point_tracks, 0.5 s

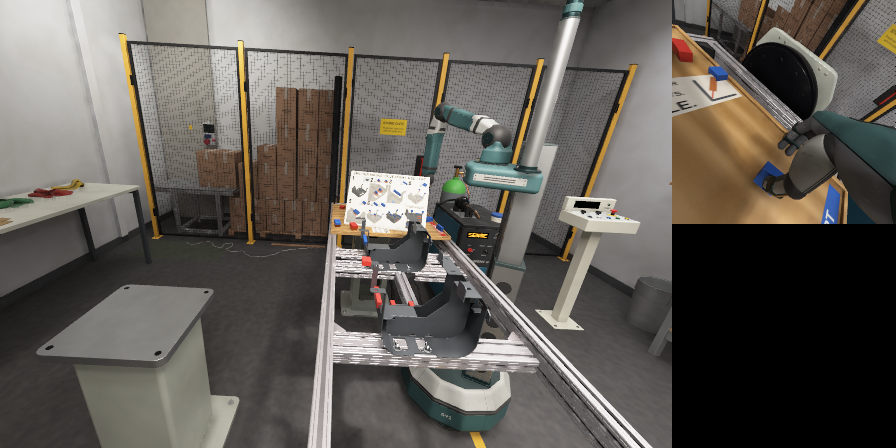R 436 -104 1756, -22 93 29, -21 -34 92, 44, tips 15 17 124, 21 77 125, 4 76 125. Base. Camera 517, 5 -94 -34
0: (410.3, 187.9, 1.721)
1: (406.8, 207.9, 1.727)
2: (402.3, 204.9, 1.786)
3: (0.015, 0.017, 0.124)
4: (0.021, 0.077, 0.125)
5: (0.004, 0.076, 0.125)
base: (0.000, 0.000, 0.000)

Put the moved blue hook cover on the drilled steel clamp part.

0: (410.8, 186.7, 1.717)
1: (407.2, 206.7, 1.722)
2: (402.8, 203.9, 1.782)
